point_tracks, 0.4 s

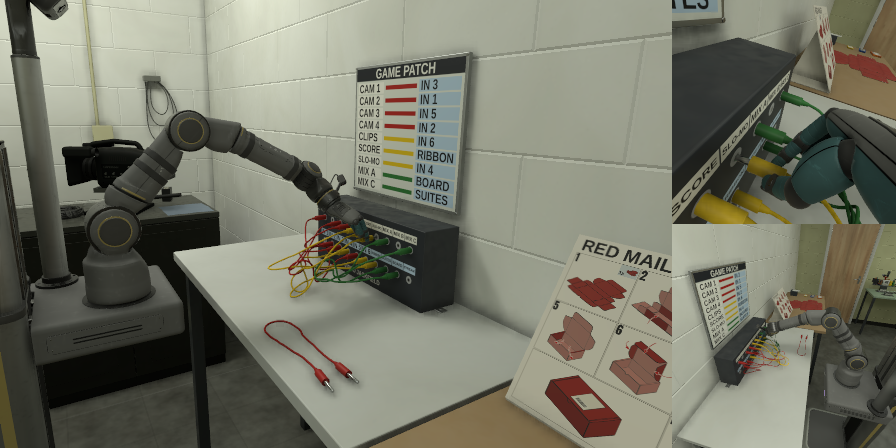R 72 35 1172, 46 77 45, 48 21 -85, 3, tips 13 27 104, 14 48 106, 6 38 53. Base. Camera 459, 1 -97 -24
0: (341.7, 199.9, 1.119)
1: (360.6, 235.7, 1.182)
2: (365.4, 237.8, 1.162)
3: (0.013, 0.027, 0.104)
4: (0.014, 0.048, 0.106)
5: (0.006, 0.038, 0.053)
base: (0.000, 0.000, 0.000)

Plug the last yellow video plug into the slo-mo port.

0: (345.8, 198.7, 1.133)
1: (364.6, 234.2, 1.195)
2: (368.7, 236.0, 1.178)
3: (0.020, 0.067, 0.079)
4: (0.023, 0.009, 0.076)
